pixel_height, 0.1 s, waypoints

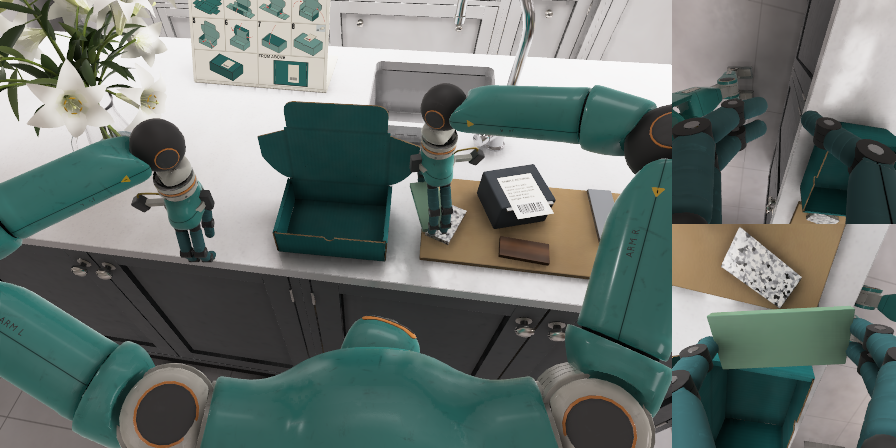R 153 689 568, 3 100 1, 12 1 -99, 114, tips 0 -68 146, 12 64 147, -12 64 147. L -263 646 456, 0 100 0, 2 0 100, 30, tips 0 24 145, 12 -22 146, -12 -23 146. Base. Camera 824, -4 80 60, 100 5 0

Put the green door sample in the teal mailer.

R404200133501464499485t500524503i500481502m500481502 L205241178499499500501t500500500i500500500m500500501 B500500500
